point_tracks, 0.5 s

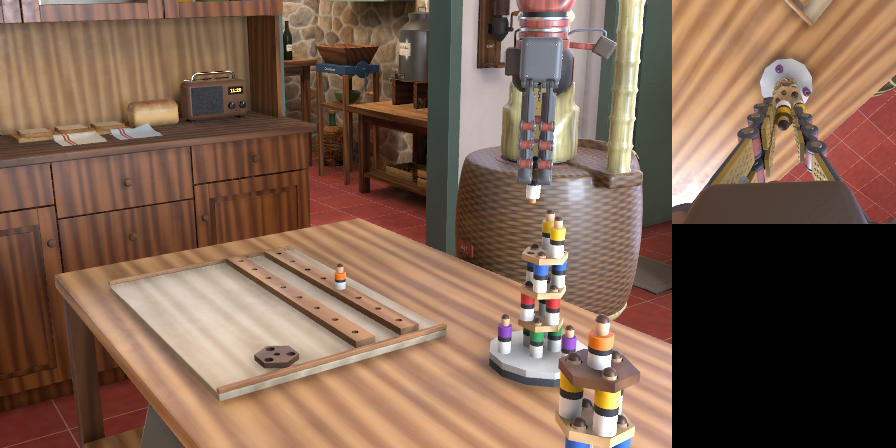R 277 -78 1112, 1 96 28, 27 -27 93, 18. Base. Camera 537, -2 -96 -28
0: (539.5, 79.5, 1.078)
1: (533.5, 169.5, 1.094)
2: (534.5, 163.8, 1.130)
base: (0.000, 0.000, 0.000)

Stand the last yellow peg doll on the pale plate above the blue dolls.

0: (539.1, 98.8, 1.086)
1: (533.4, 186.4, 1.110)
2: (533.9, 183.1, 1.128)
